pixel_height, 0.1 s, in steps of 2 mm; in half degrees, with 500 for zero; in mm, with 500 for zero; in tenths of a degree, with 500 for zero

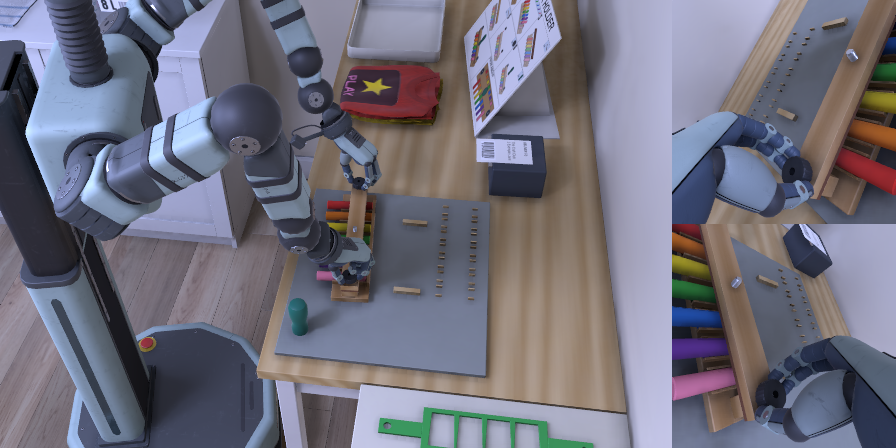R -13 1058 911, 0 100 0, 88 0 48, 20, tips 12 22 104, 20 55 105, 5 54 105, -9 36 47. L 9 1057 1162, 0 100 0, -89 0 47, 20, tips 13 -22 105, 20 -55 105, 5 -55 105, -9 -37 47. Base. Camera 1908, -3 71 70, 100 4 0

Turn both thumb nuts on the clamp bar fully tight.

R350274425500508500484t505530487i497485495m500488495r500500501 L358180426500500500485t503481494i499509498m500508497r500500500 B500500500
